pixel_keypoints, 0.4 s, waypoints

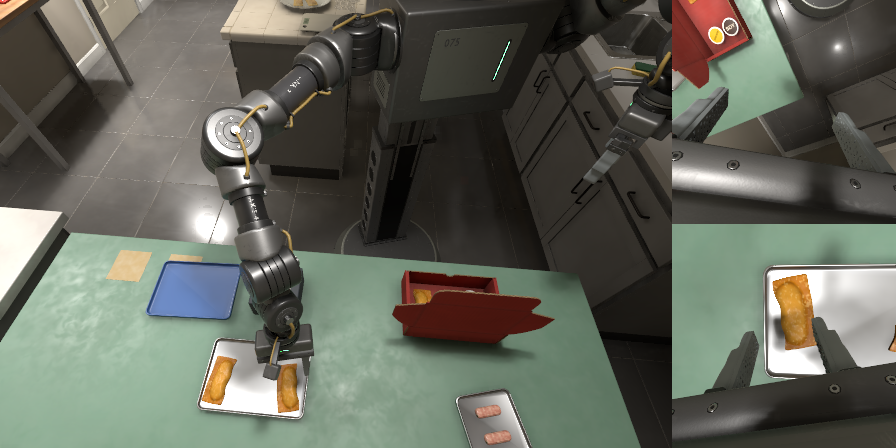R -98 317 738, 4 82 57, -99 11 -9, 57. L 504 -122 640, -2 58 81, 68 -59 44, 110. Base. Camera 866, 2 -58 -81

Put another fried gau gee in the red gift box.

R440676497465723497429732497 L814319500 B500500500
